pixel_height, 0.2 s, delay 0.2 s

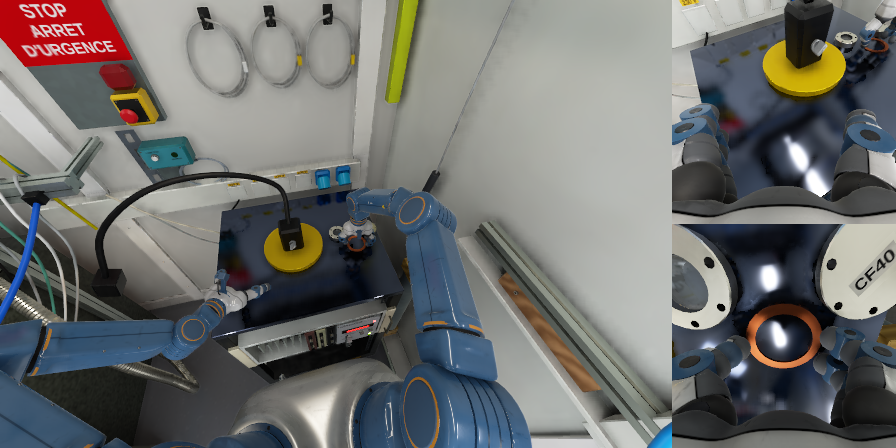R 83 766 585, 2 100 0, 100 -2 6, 62, tips 0 -43 113, 15 42 115, -16 42 114. L -278 657 341, 20 50 84, 97 0 -23, 115, tips 0 72 116, 15 -71 117, -15 -71 117. Camera 789, 0 75 66, 100 0 0

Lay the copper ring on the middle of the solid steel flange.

R356240018500500500501t500500500i500500500m500500500 L241282132t500500500i500500500m500500500
